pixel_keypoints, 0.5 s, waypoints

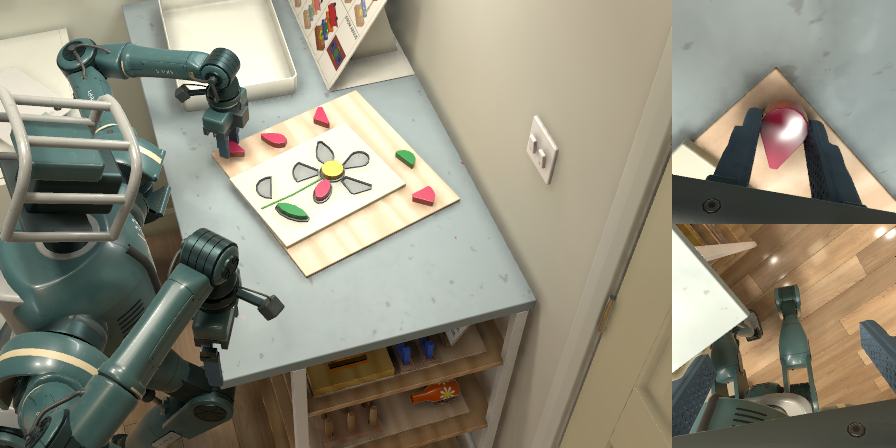R -166 176 1429, 0 64 77, -11 76 -64, 110. L -221 -162 2002, -1 64 77, 37 -71 60, 33. Base. Camera 2321, 0 -64 -77

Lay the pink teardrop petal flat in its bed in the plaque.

R380606500 L414300483422362478414369489 B500500500
